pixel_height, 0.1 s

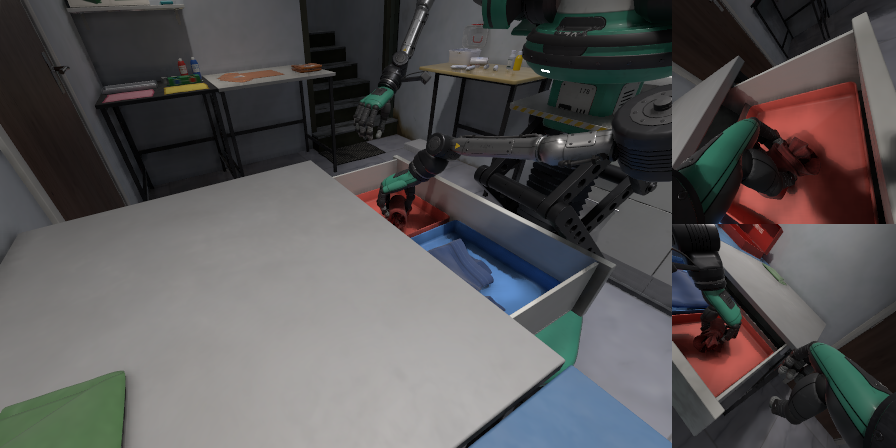R 99 301 900, -15 97 -17, -64 -23 -74, 35, tips 15 22 124, 21 72 125, 4 72 125, -13 73 121, -28 75 109. L 141 442 696, 1 100 0, 89 -1 -46, 19, tips 15 -26 125, 21 -60 125, 4 -60 125, -13 -55 122, -28 -56 109. Base. Camera 487, -3 57 82, 100 5 0

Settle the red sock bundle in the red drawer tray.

R373134186t500500500i500500500r500501500l500500500 L397205056494500488496t500497499i500502500m500500500r500502500l500501500 B500500500
